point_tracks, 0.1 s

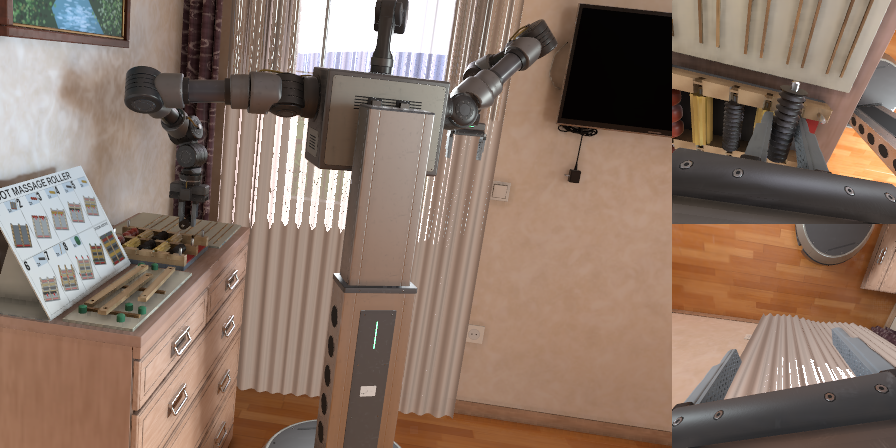R 453 -243 2254, -11 96 24, -96 -4 -28, 110. L -461 -7 1971, -12 96 24, 99 14 -6, 27. Base. Camera 601, 11 -96 -24
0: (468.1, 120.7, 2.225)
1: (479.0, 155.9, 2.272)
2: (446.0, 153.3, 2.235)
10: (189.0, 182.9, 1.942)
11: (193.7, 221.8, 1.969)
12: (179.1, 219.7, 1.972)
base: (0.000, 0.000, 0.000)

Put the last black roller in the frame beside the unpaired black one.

0: (468.1, 120.8, 2.225)
1: (479.1, 156.0, 2.272)
2: (446.1, 153.4, 2.236)
10: (190.5, 187.7, 1.907)
11: (191.3, 226.6, 1.934)
12: (184.8, 225.7, 1.936)
